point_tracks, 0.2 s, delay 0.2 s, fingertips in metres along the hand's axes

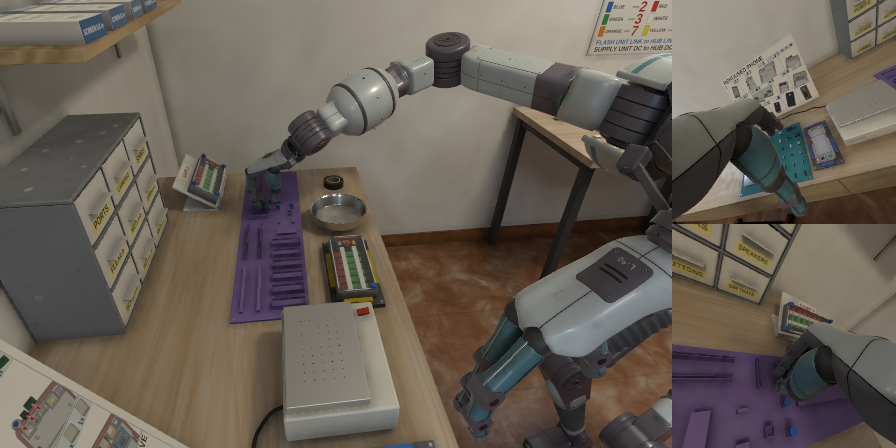R -195 -60 1139, -8 81 58, -92 -28 27, 2, tips 22 47 154, 34 70 154, 9 70 155. L 193 154 399, 0 83 56, 95 -18 26, 119, tips 22 14 152, 30 -130 154, 6 -130 154. Base. Camera 621, 0 -83 -56
0: (263.1, 161.9, 1.069)
1: (267.6, 202.1, 1.136)
2: (260.5, 199.9, 1.142)
3 thumb: (0.022, 0.047, 0.154)
4 index: (0.034, 0.070, 0.154)
5 middle: (0.009, 0.070, 0.155)
10: (575.6, 290.8, 0.332)
11: (592.0, 363.4, 0.417)
12: (472.9, 403.5, 0.381)
13 thumb: (0.022, 0.014, 0.152)
14 index: (0.030, -0.130, 0.154)
15 middle: (0.006, -0.130, 0.154)
base: (0.000, 0.000, 0.000)

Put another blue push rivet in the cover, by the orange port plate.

0: (266.6, 153.7, 1.046)
1: (270.6, 195.0, 1.114)
2: (264.1, 193.1, 1.119)
3 thumb: (0.022, 0.052, 0.153)
4 index: (0.033, 0.068, 0.154)
5 middle: (0.009, 0.067, 0.154)
10: (575.6, 290.7, 0.332)
11: (592.0, 363.4, 0.417)
12: (472.9, 403.3, 0.381)
